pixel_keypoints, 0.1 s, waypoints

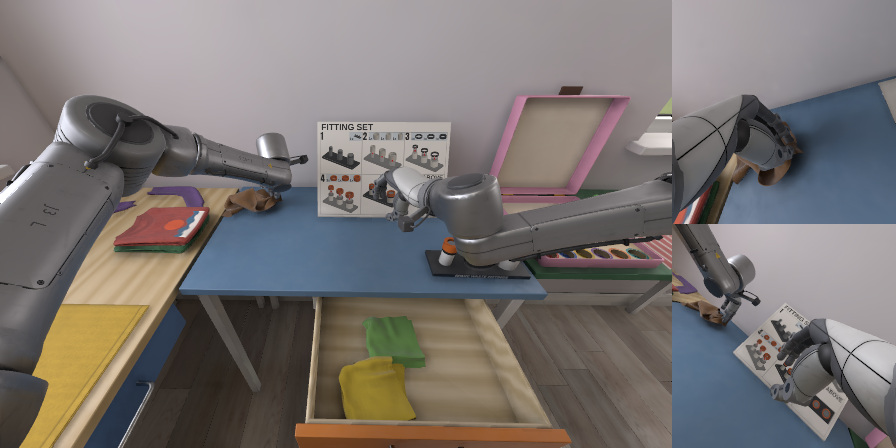R 114 -44 579, -17 39 91, -29 -90 33, 40, tips 14 23 134, 26 79 136, 7 79 135, -11 43 71. L -206 -100 846, -2 76 66, 49 58 -65, 0, tips 18 -45 133, 25 -62 135, 7 -60 134, -11 -47 60. Base. Head 0 38. Camera 1256, 0 -78 -62

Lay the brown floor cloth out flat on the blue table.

R568427503551485504543456501t500500500i501500500m500500500r500500500 L434391438440442456439440448t500494498i499504499m500502498r500500500 B500500500 E497502
